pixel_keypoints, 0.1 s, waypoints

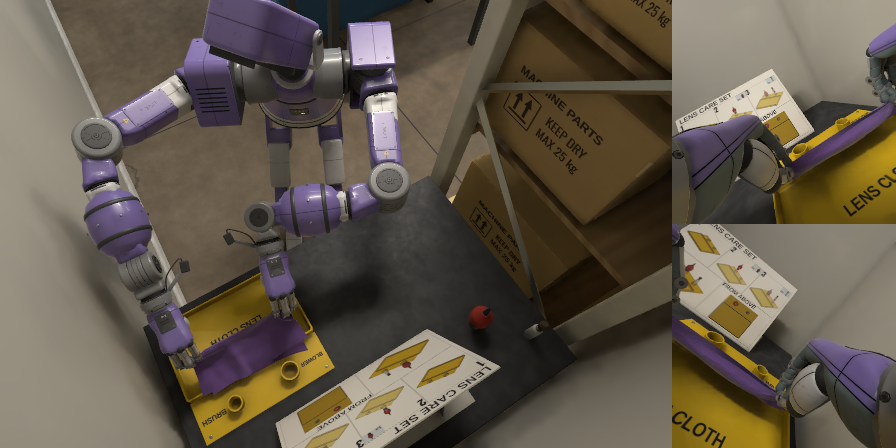R -314 290 991, 16 72 68, 47 55 -69, 0, tips 16 44 122, 20 55 124, 4 56 124, -12 53 122. L -136 197 1039, 3 76 65, -37 -60 71, 0, tips 17 -42 122, 21 -57 125, 4 -57 125, -12 -53 122. Base. Camera 1110, -1 -45 -90

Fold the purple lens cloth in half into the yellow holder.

R336639526357677526359687527t500505498i500496498m500499499r500502500 L433565526437611525439620526t500494498i500507497m501502498r500499500 B500500500
